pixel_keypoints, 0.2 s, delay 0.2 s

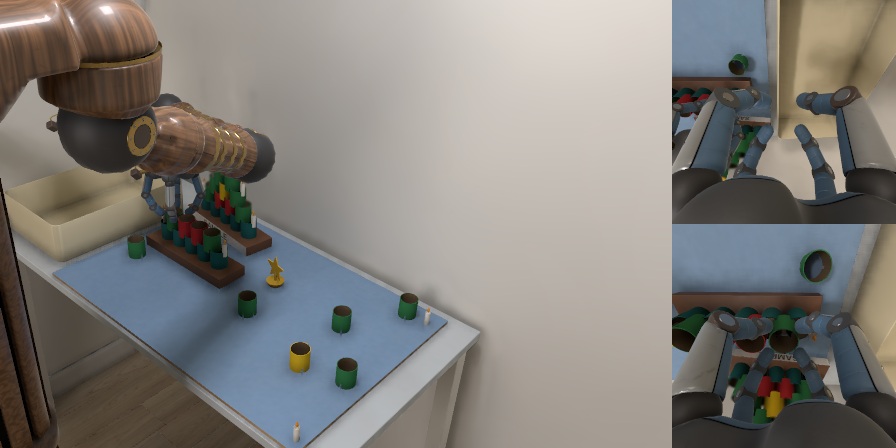R -432 -38 1767, -6 86 50, -10 -51 86, 51, tips 0 -35 178, 35 0 178, 0 35 179, -35 0 178. L -611 -176 1724, -3 77 64, -99 6 -11, 56, tips 0 38 179, 37 0 178, 0 -38 179, -38 0 179. Base. Camera 1021, 7 -86 -50

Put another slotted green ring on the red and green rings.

R353399477354472476356451481t500499500i501500500m500502500r499500500 L270375503263435502295432503t500500500i500500500m500500500r500500500 B500500500
